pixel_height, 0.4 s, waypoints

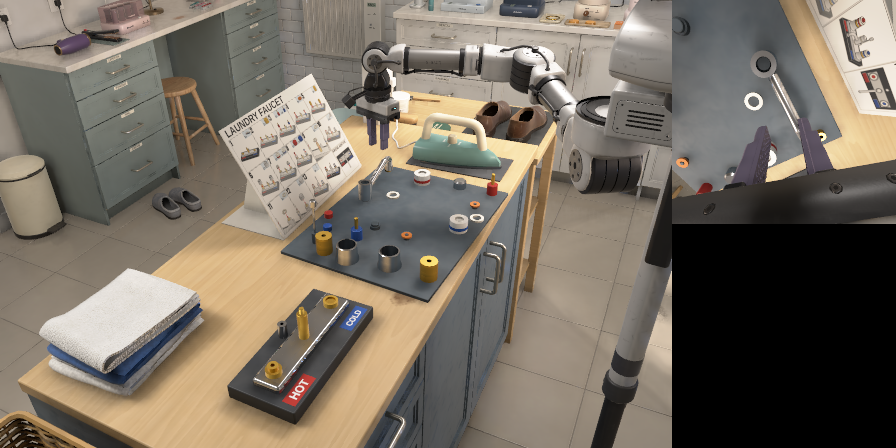R 75 693 1471, 0 100 -1, -67 1 74, 31. Base. Camera 838, -3 54 84, 100 5 0

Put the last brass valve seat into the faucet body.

R386144095501482500500 B500500500
